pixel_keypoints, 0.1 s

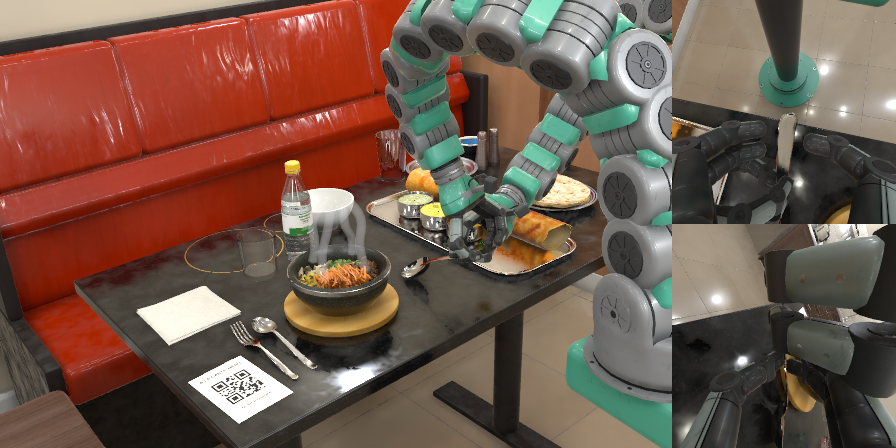R 234 56 1357, -64 63 -43, -57 -77 -28, 0, tips 0 -6 144, 12 7 146, -12 7 146. L 270 51 1303, 45 88 13, -67 44 -60, 35, tips 0 27 129, 12 -25 131, -12 -25 130. Camera 711, -7 -91 -41

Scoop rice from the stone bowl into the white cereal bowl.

R659483500t500523486i500481490m500480490 L621452500640553499659530501t500499500i500499500m500499500
